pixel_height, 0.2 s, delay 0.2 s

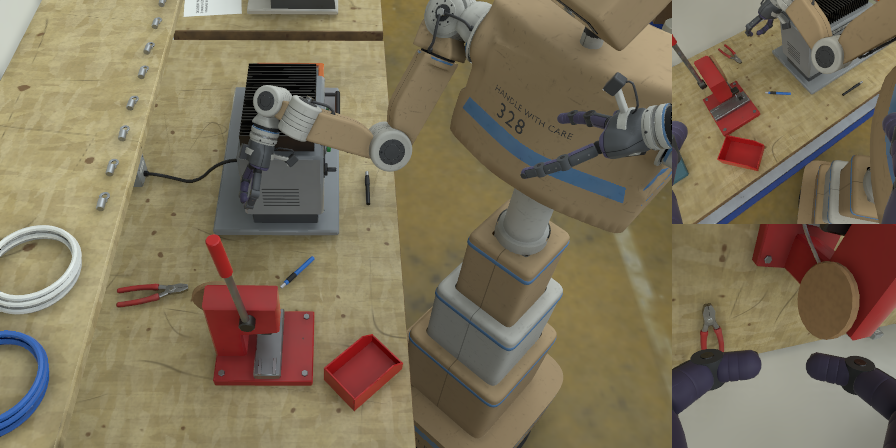R -194 1063 900, -29 76 -58, 29 -51 -81, 26, tips 0 -22 130, 0 21 131. L 329 679 702, -67 61 42, 55 3 83, 126, tips 0 75 146, 0 -74 147. Camera 1335, 0 78 63, 100 -1 0

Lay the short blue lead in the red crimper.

R283218208549461512501t500500500i500500500 L548143656
